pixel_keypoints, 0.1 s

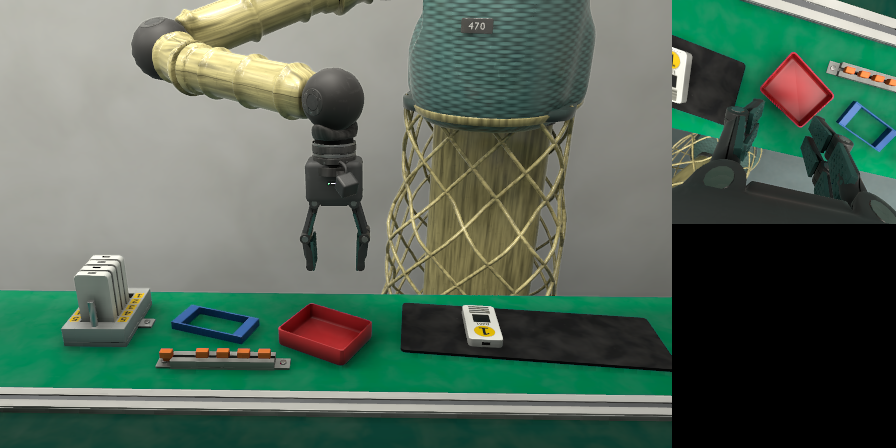R 0 47 908, 2 96 29, -100 0 6, 60. Base. Camera 1257, 0 -93 -37

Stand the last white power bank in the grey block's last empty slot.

R535443469562555488508554489 B500500500
